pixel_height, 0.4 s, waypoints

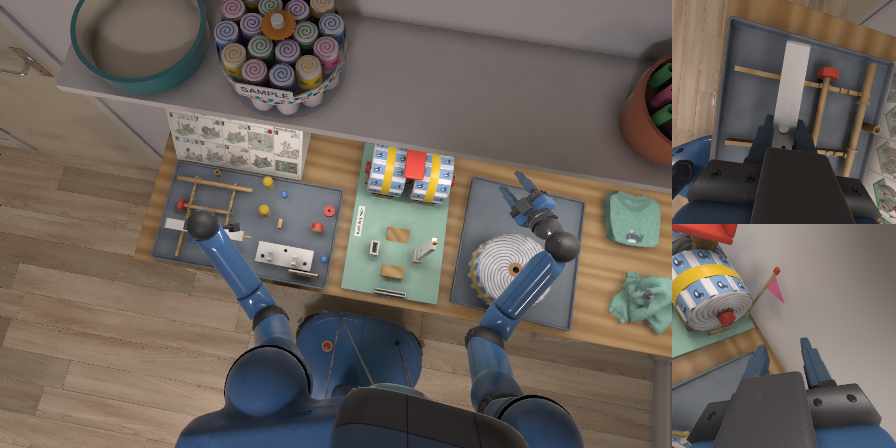R 482 1083 358, -27 43 86, 49 -70 51, 46. L -408 1229 263, -32 93 15, 18 -10 98, 29. Base. Camera 1312, 0 98 22, 100 0 0

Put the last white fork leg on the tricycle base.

R512182230 L241206121530504460471 B500500500
